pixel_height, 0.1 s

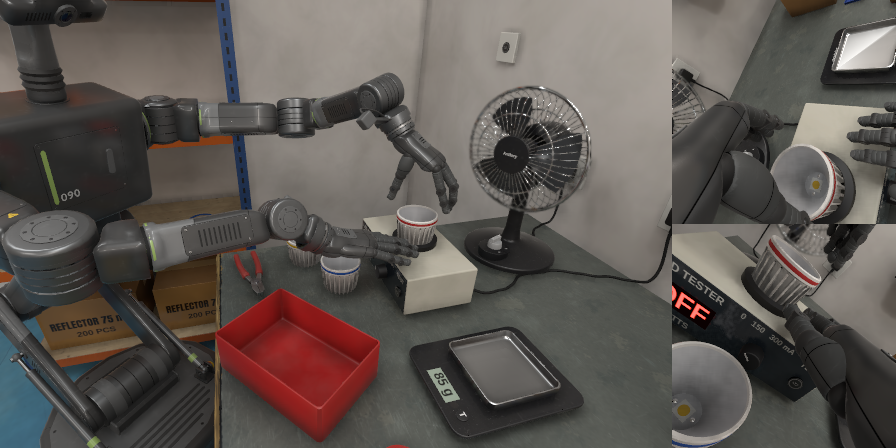R 61 443 613, 30 95 9, 91 -31 27, 31, tips 55 104 74, 27 145 95, 5 154 102, -18 145 97, -39 121 88. L 171 322 702, 0 100 0, -87 0 50, 96, tips 15 12 123, 21 -106 124, 4 -106 125, -13 -107 122, -28 -104 102. Camera 512, 0 47 88, 100 -1 0

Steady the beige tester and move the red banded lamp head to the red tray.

R364280051500500500499t500500500i500500500m500499501r500499500l499502497 L416209169500500500500
